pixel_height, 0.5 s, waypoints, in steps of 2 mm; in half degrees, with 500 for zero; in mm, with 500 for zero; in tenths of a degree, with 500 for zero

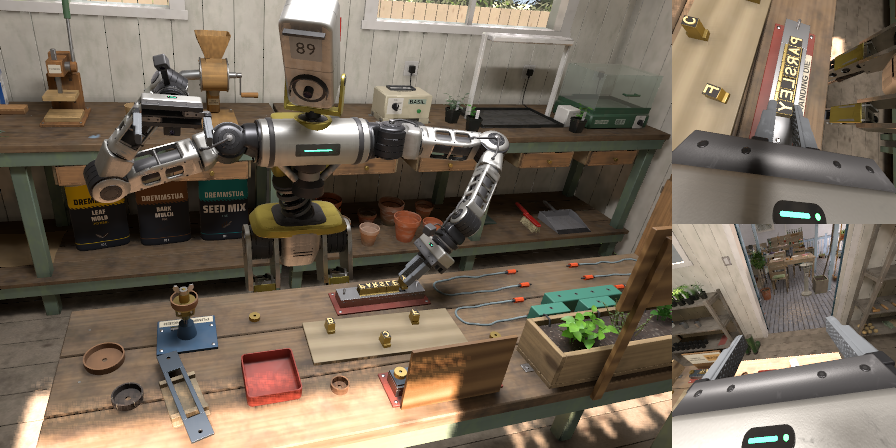R -266 320 856, 30 21 -93, -94 -8 -32, 110. L 249 731 1061, -64 75 -19, -28 0 96, 21. Base. Camera 1616, 4 48 87, 100 -9 0

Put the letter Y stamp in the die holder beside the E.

R174136648 L404278440500500500491 B500500500
